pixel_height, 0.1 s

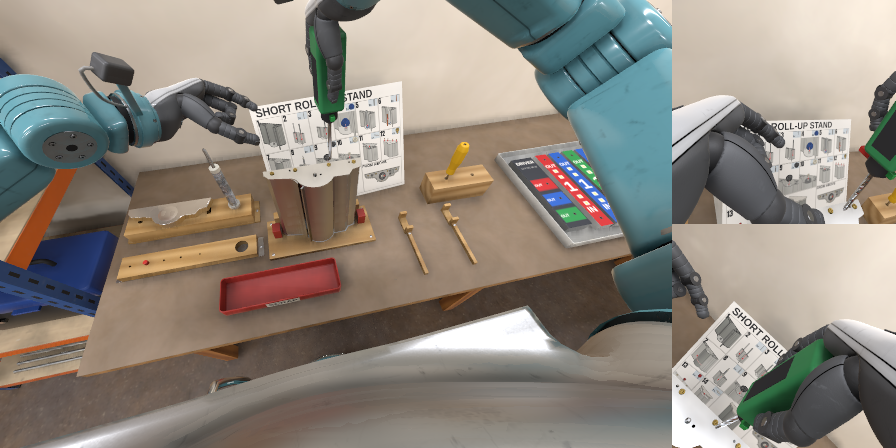R -13 198 388, 0 100 2, -32 -2 95, 36, tips 16 20 124, 24 71 125, 6 71 125. L -140 245 361, 83 53 17, 20 0 -98, 50, tips 16 -2 124, 15 -91 125, 6 -43 74. Base. Camera 621, 0 84 55, 100 0 0

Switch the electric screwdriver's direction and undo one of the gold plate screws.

R301084424501507501485t503531491i498483495m499484493 L255115384501499497499t500499500i500500500m500500500 B500500500
